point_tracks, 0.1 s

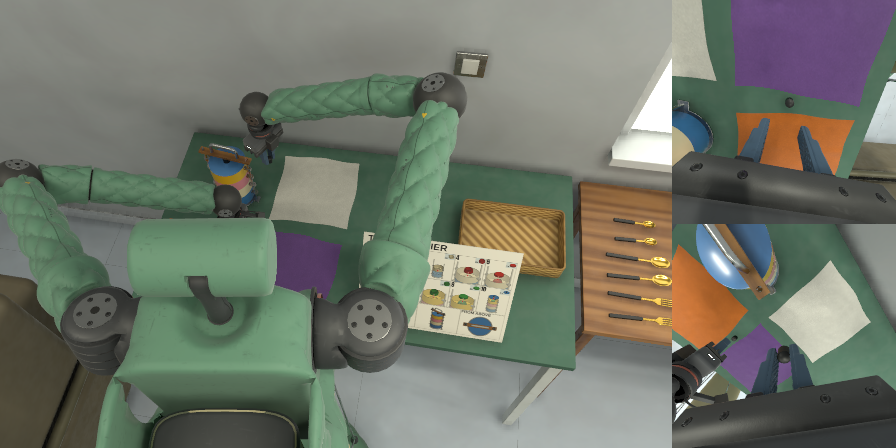R -196 -193 1744, 5 51 86, 62 -69 37, 17. L -289 43 1808, 5 51 86, -31 82 -47, 40. Base. Camera 1672, -5 -51 -86
0: (260.9, 129.9, 1.641)
1: (263.1, 160.6, 1.737)
2: (271.5, 152.4, 1.750)
10: (230.8, 216.6, 1.705)
11: (234.7, 245.7, 1.794)
12: (242.5, 229.1, 1.822)
base: (0.000, 0.000, 0.000)

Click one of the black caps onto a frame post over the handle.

0: (248.1, 124.3, 1.648)
1: (252.8, 153.4, 1.747)
2: (257.5, 148.8, 1.755)
10: (235.1, 223.7, 1.719)
11: (238.8, 252.2, 1.808)
12: (246.4, 235.5, 1.837)
